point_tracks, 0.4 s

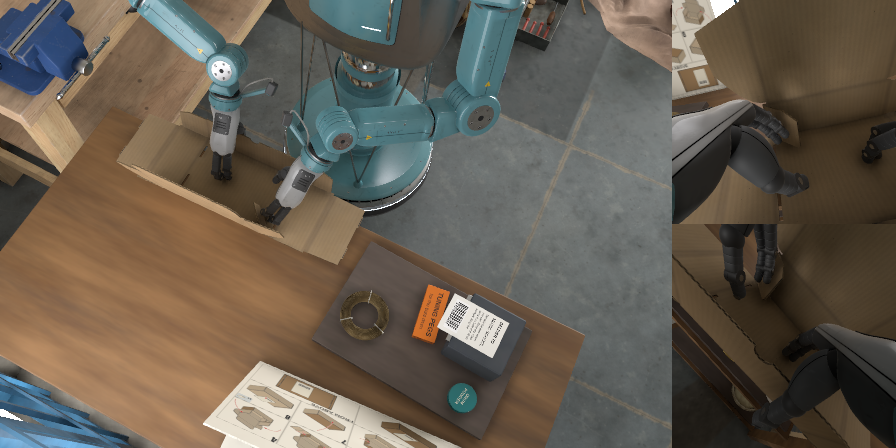R -222 -151 1385, 2 30 96, -30 91 -28, 88, tips 16 -4 124, 21 98 125, 4 99 125. L -133 -58 1320, -50 14 86, 24 -93 29, 59, tips 15 -10 124, 21 -83 126, 5 -84 126. Base. Camera 1252, 3 -38 -92
0: (222.6, 129.5, 1.271)
1: (241.3, 131.9, 1.400)
2: (224.4, 175.6, 1.370)
3: (0.016, -0.004, 0.124)
4: (0.021, 0.098, 0.125)
5: (0.004, 0.099, 0.125)
10: (296.8, 184.2, 1.217)
11: (276.3, 178.0, 1.331)
12: (266.0, 212.7, 1.308)
13: (0.015, -0.010, 0.124)
14: (0.021, -0.083, 0.126)
15: (0.005, -0.084, 0.126)
base: (0.000, 0.000, 0.000)

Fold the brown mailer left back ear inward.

0: (221.4, 133.4, 1.279)
1: (241.3, 132.5, 1.408)
2: (224.2, 178.1, 1.382)
3: (0.015, -0.004, 0.124)
4: (0.021, 0.097, 0.125)
5: (0.004, 0.106, 0.125)
10: (282.3, 188.1, 1.220)
11: (263.1, 181.3, 1.334)
12: (252.5, 216.1, 1.312)
13: (0.015, -0.009, 0.124)
14: (0.021, -0.082, 0.125)
